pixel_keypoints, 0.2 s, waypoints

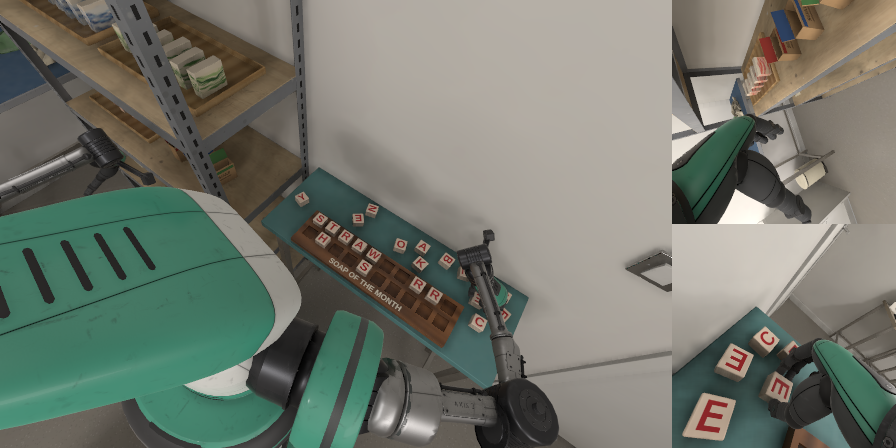R 418 217 888, -6 50 86, 85 48 -23, 31, tips 15 23 124, 23 70 126, 6 70 126, -10 40 62, -21 40 56. L -619 -120 808, -72 52 46, 2 68 -73, 96, tips 15 12 123, 21 -106 124, 4 -106 125, -13 -107 122, -28 -104 102. Base. Camera 879, 5 -52 -85

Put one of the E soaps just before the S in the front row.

R665587491638604490649614493t501514497i499492499m500492498r500500497l500500498 L284388500 B500500500
